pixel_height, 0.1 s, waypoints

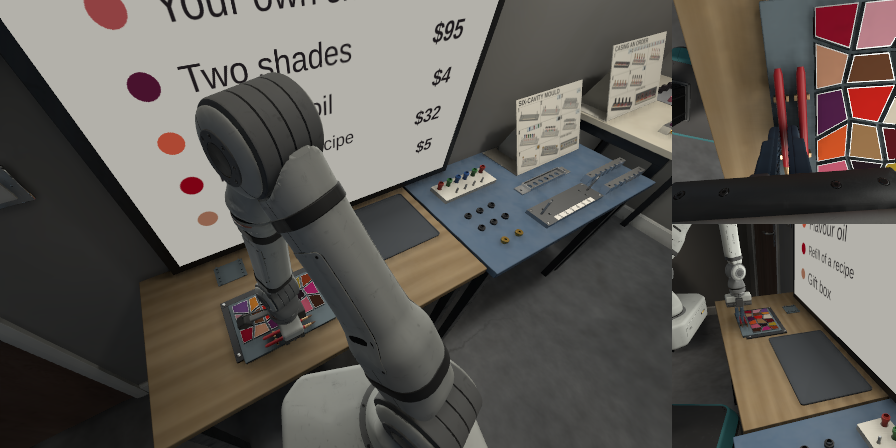R -117 743 290, 0 100 0, -47 1 88, 8. Base. Camera 774, 0 74 67, 100 0 0

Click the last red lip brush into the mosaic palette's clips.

R290332024501500501492 B500500500
